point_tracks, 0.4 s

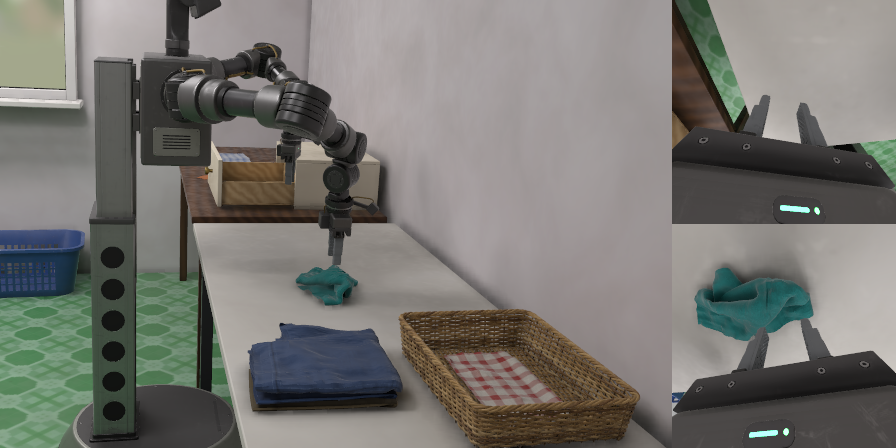R -4 79 1928, -8 93 35, 20 36 -91, 46. L -151 -146 2529, -6 97 24, -13 23 -96, 39. Base. Camera 666, 6 -97 -24
0: (337.4, 209.4, 1.886)
1: (330.9, 249.4, 1.958)
2: (336.2, 259.8, 1.898)
10: (290.5, 142.2, 2.500)
11: (287.1, 180.2, 2.500)
12: (290.5, 177.0, 2.557)
base: (0.000, 0.000, 0.000)

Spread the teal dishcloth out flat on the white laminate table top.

0: (335.1, 197.4, 1.942)
1: (331.8, 238.3, 2.009)
2: (332.1, 246.7, 1.946)
10: (290.6, 142.2, 2.500)
11: (287.2, 180.2, 2.500)
12: (290.6, 177.1, 2.557)
